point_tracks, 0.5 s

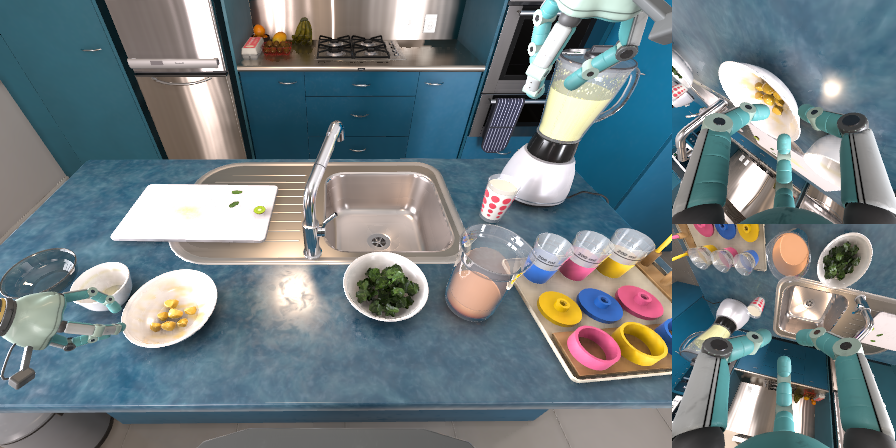R 262 -181 392, 13 43 89, -94 -23 25, 33, tips 0 -25 147, 21 12 146, -21 12 146. L -434 191 619, 52 30 80, -62 77 11, 39, tips 0 27 147, 24 -14 146, -24 -14 146. Base. Head 0 43. Camera 644, 0 -73 -68
0: (613.3, -39.9, 0.285)
1: (574.4, 77.3, 0.385)
2: (526.0, 72.1, 0.399)
3: (0.000, -0.025, 0.147)
4: (0.021, 0.012, 0.146)
5: (-0.021, 0.012, 0.146)
10: (30.1, 318.2, 0.523)
11: (101.5, 333.2, 0.622)
12: (118.0, 310.8, 0.616)
13: (0.000, 0.027, 0.147)
14: (0.024, -0.014, 0.146)
15: (-0.024, -0.014, 0.146)
base: (0.000, 0.000, 0.000)
head: (0.001, 0.750)

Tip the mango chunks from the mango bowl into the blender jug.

0: (612.9, -39.7, 0.285)
1: (574.1, 77.4, 0.386)
2: (525.7, 72.1, 0.399)
3: (0.000, -0.026, 0.147)
10: (40.5, 319.8, 0.535)
11: (108.9, 334.2, 0.634)
12: (125.2, 312.3, 0.628)
14: (0.023, -0.014, 0.147)
15: (-0.024, -0.014, 0.147)
